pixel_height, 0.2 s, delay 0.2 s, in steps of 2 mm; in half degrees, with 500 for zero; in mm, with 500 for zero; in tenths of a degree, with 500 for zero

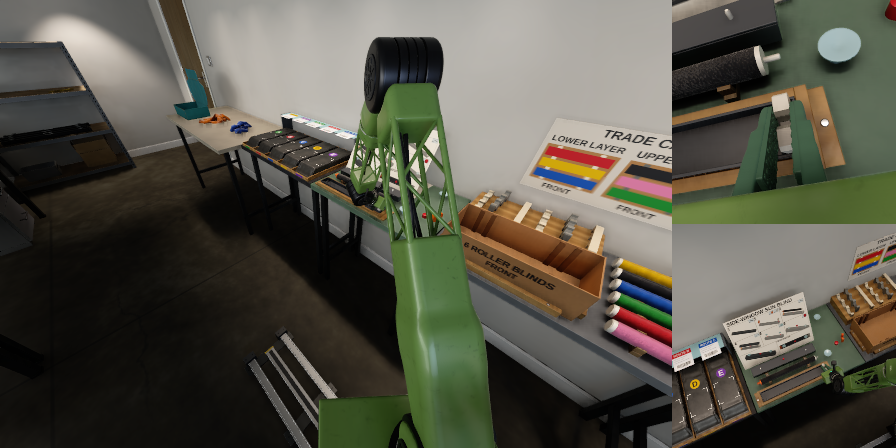R 224 615 890, 55 65 54, 70 1 -72, 13. Base. Camera 1558, 0 63 77, 100 0 0

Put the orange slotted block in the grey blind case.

R383204472500500500512 B500500500
